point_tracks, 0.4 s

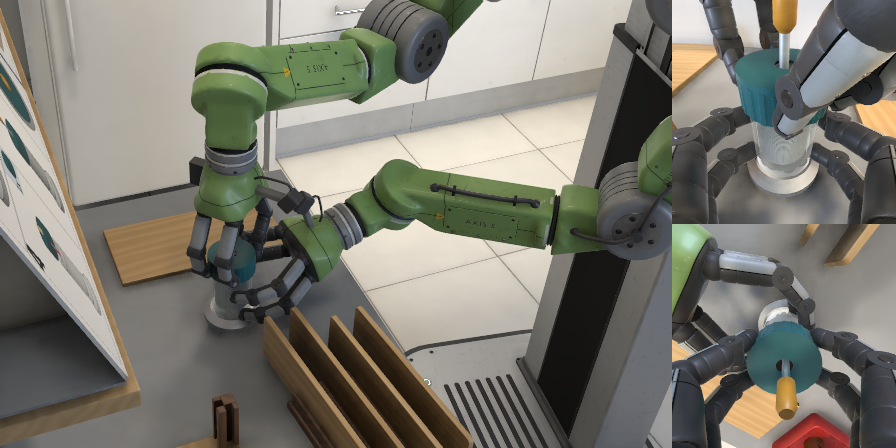R -130 44 1159, -7 77 63, -40 56 -73, 41, tips 19 -28 146, 18 29 146, -18 29 146, -18 -28 146. L -130 83 1193, -85 49 -21, -49 -57 66, 42, tips 18 29 146, 18 -29 146, -18 -30 146, -18 30 146. Camera 865, 6 -78 -63
0: (230.4, 180.6, 1.083)
1: (242.4, 243.9, 1.181)
2: (218.6, 272.4, 1.136)
3: (0.019, -0.028, 0.146)
4: (0.018, 0.029, 0.146)
5: (-0.018, 0.029, 0.146)
6: (-0.018, -0.028, 0.146)
10: (313.2, 241.9, 1.218)
11: (223.5, 273.2, 1.213)
12: (244.0, 303.2, 1.172)
13: (0.018, 0.029, 0.146)
14: (0.018, -0.029, 0.146)
15: (-0.018, -0.030, 0.146)
16: (-0.018, 0.030, 0.146)

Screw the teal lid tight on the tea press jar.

0: (230.2, 180.6, 1.082)
1: (247.6, 253.9, 1.166)
2: (212.3, 261.9, 1.149)
3: (0.018, -0.001, 0.135)
4: (0.018, -0.010, 0.129)
5: (-0.018, -0.010, 0.129)
6: (-0.018, 0.010, 0.129)
10: (313.6, 241.9, 1.220)
11: (226.2, 276.2, 1.209)
12: (241.9, 299.1, 1.178)
13: (0.018, 0.002, 0.135)
14: (0.018, 0.008, 0.129)
15: (-0.018, 0.009, 0.129)
16: (-0.018, -0.009, 0.130)
